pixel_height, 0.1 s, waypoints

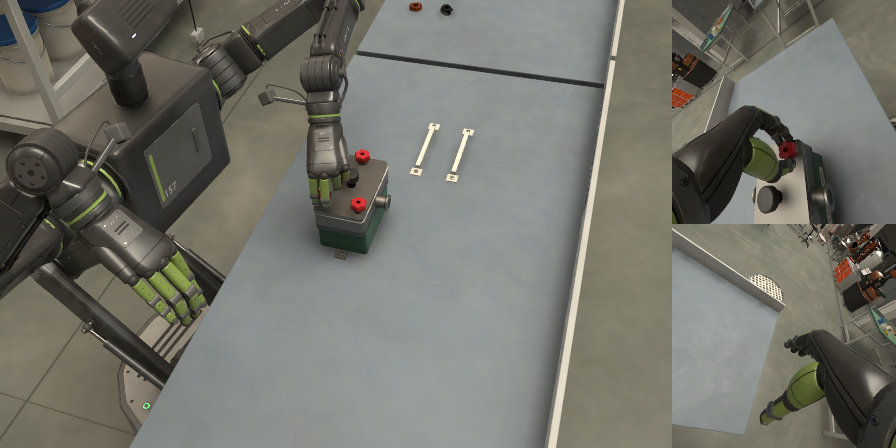R -279 735 613, 0 100 0, 88 0 -48, 96, tips 15 -12 123, 21 106 124, 4 106 125, -13 107 122, -28 104 102. L -89 952 1007, 1 100 1, 0 -1 100, 22, tips 13 -27 124, 24 -63 125, 7 -65 125, -10 -43 56, -22 -42 51. Base. Camera 1092, -5 72 70, 100 7 0

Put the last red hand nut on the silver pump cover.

R161287356500500500500t500500500 L322195135501542501486t508466486i497518493m500513495r500500500l501501501 B500500500
